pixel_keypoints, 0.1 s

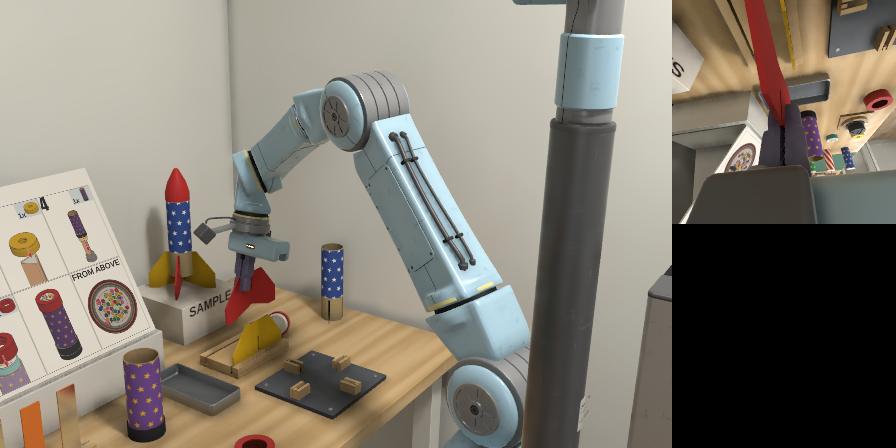R -162 101 1337, -15 98 11, 82 18 -54, 2. Camera 660, 1 -95 -30

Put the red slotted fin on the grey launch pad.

R438508483425610483433613485
